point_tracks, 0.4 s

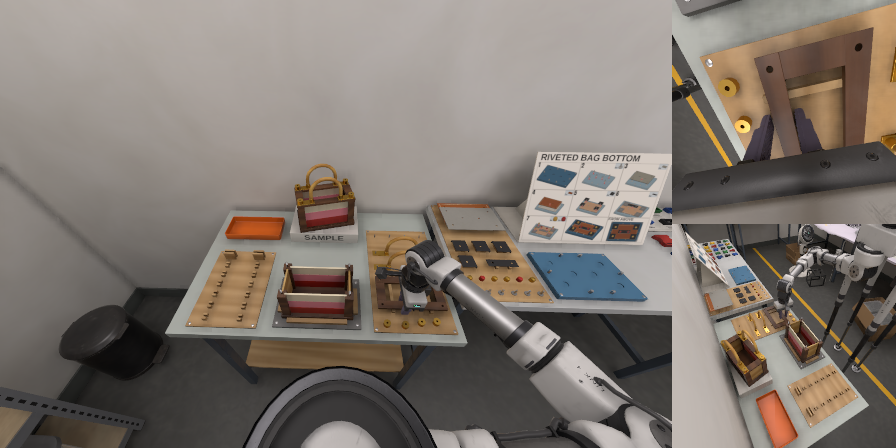R 198 235 682, 0 71 70, 3 -70 71, 29. Base. Camera 663, 0 -72 -70
0: (412.6, 281.5, 0.598)
1: (404.5, 311.9, 0.665)
2: (401.5, 295.9, 0.700)
base: (0.000, 0.000, 0.000)

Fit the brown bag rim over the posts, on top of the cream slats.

0: (412.9, 280.1, 0.594)
1: (403.9, 306.0, 0.670)
2: (402.7, 299.3, 0.685)
